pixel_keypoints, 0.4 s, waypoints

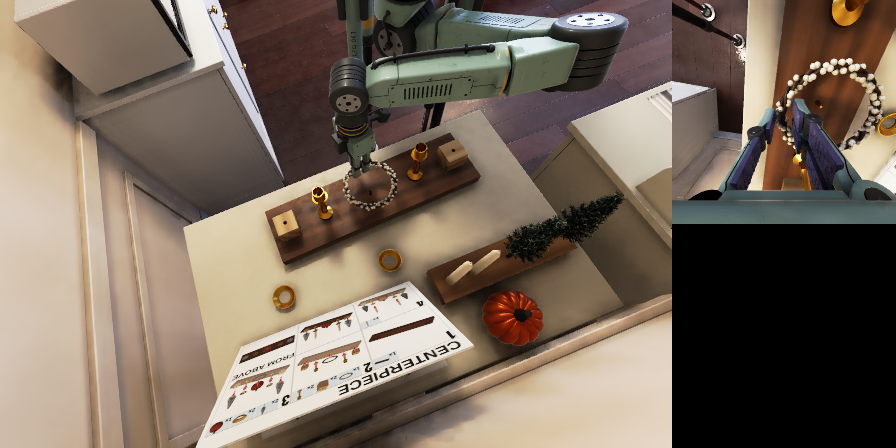R 51 -145 761, 12 36 93, 52 77 -37, 21. Base. Camera 754, -12 -36 -93

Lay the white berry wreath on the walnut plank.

R517369519517408513524420520 B500500500
